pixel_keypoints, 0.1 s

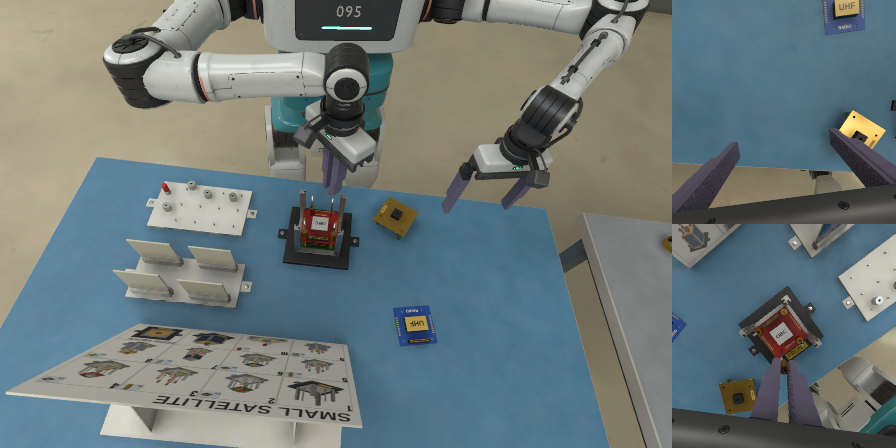R -8 -79 720, -9 51 86, -64 -69 34, 11. L 306 -43 773, -8 51 86, -99 6 -13, 128. Base. Camera 1603, 8 -51 -86

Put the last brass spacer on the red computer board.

R503383510501448511494439506 L666416500 B500500500
